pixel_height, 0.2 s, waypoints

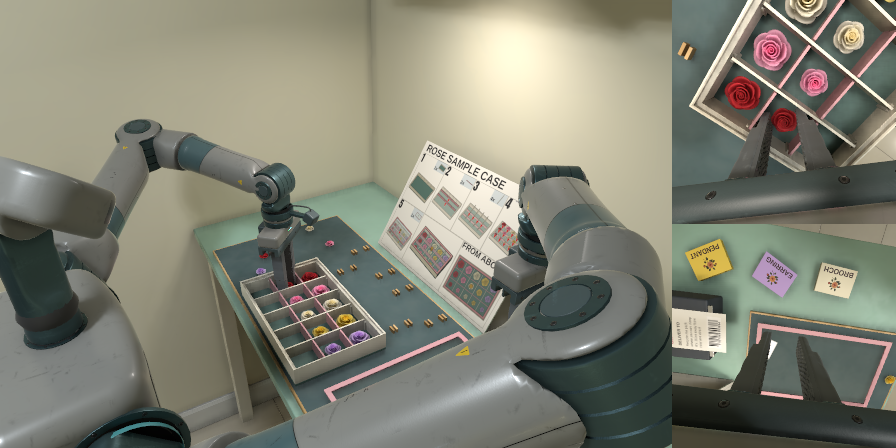R 264 554 584, 0 100 0, -89 0 -46, 34. L -148 693 959, 1 100 0, -31 1 -95, 32. Base. Camera 727, -2 49 87, 100 5 0

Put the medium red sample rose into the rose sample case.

R525344173500500500500 L286284032500500500510 B500500500
